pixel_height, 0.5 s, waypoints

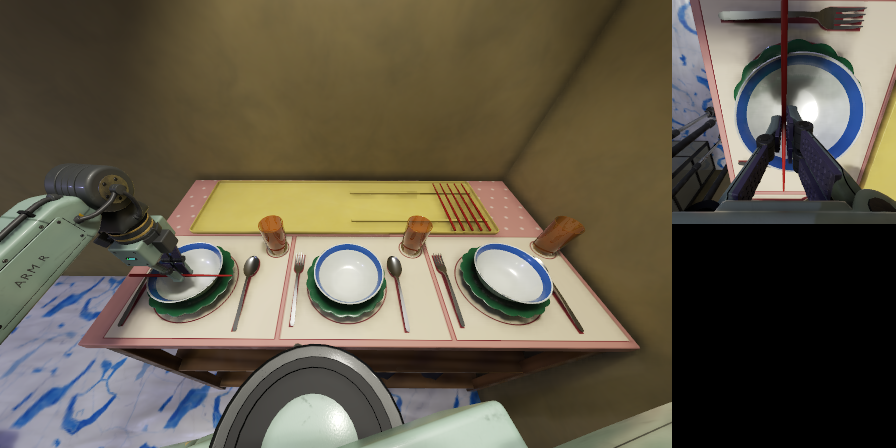R -362 453 268, 0 100 0, 0 0 100, 5. Base. Head -14 47. Camera 534, 0 73 68, 100 0 0

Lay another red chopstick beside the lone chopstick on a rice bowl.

R175270091500500500515 B500500500 E500500
